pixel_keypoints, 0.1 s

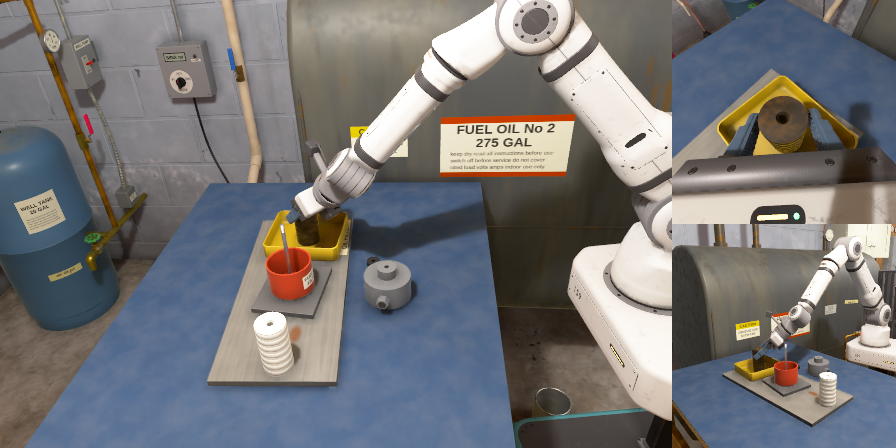R -67 -27 1125, -42 27 87, 76 -42 50, 58. Camera 679, -9 -83 -55

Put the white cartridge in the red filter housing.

R490442492450484488483458496
